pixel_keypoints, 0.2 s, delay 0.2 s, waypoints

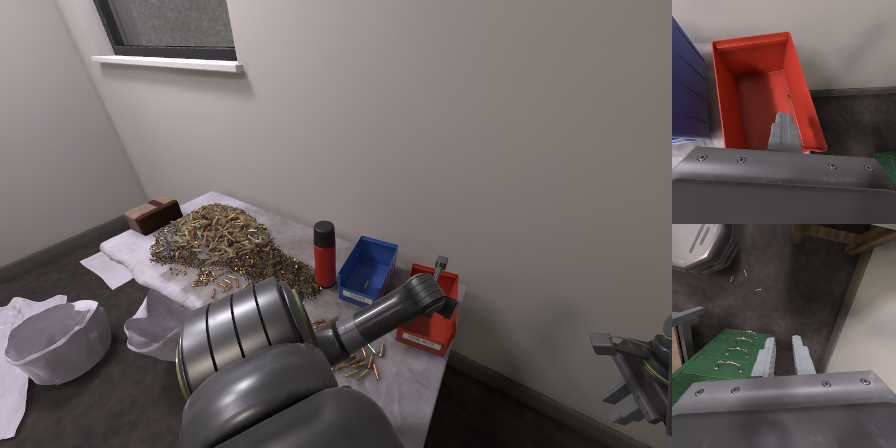R 484 318 459, 0 82 58, 30 -55 78, 22. L 276 217 728, 44 35 83, 76 35 -55, 0. Camera 762, 0 -82 -57

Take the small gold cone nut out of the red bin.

R824719503783791502769752502 L592608501602619501595613501
